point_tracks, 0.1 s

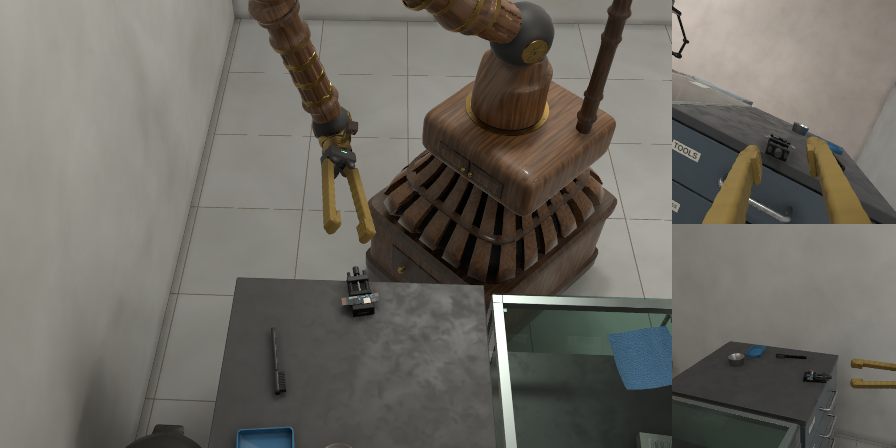R 29 7 1606, 12 76 -64, -86 -25 -45, 60. Camera 1281, -2 -64 -77
0: (341.7, 184.9, 1.683)
1: (364.7, 231.1, 1.624)
2: (332.3, 221.8, 1.588)

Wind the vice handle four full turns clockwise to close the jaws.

done
